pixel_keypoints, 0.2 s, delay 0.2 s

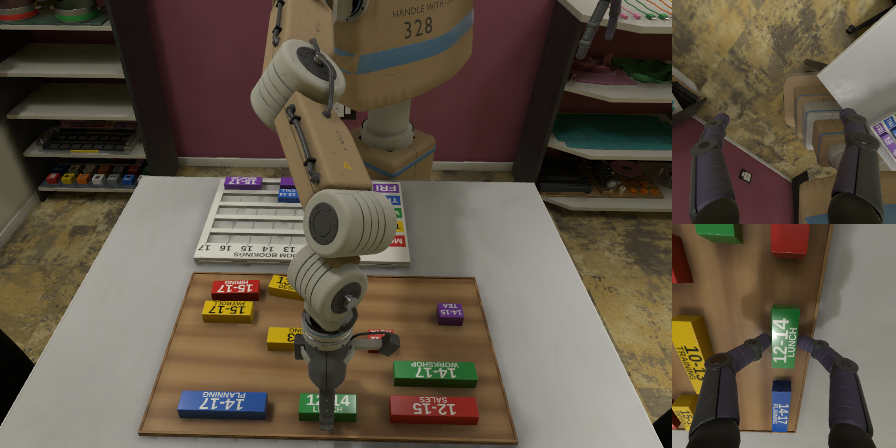R -11 243 702, -1 78 63, -2 63 -78, 29, tips 0 -23 146, 0 23 147. L 536 -374 1055, -1 78 63, -68 46 -57, 126, tips 0 75 146, 0 -74 147. Base. Camera 661, 0 -78 -63

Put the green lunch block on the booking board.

R491674489492743480491773500t500511496i500484494 L778140500743242500771215500 B500500500
